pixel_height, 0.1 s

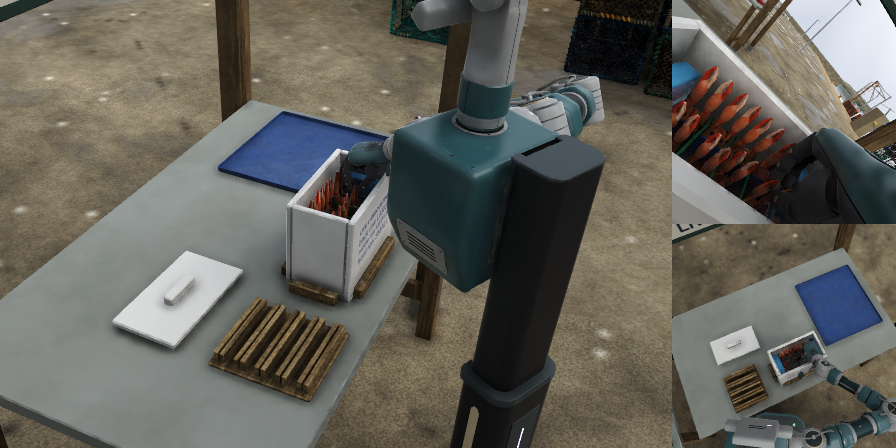R 82 892 1404, -15 96 22, -89 -23 39, 6, tips 15 37 125, 23 57 125, 7 58 125, -10 41 58, -22 41 52. Base. Camera 1063, 2 58 81, 100 -4 0

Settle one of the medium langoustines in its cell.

R355185172500500500494t501508498i500496498m499496499r500502499l500500500 B500500500
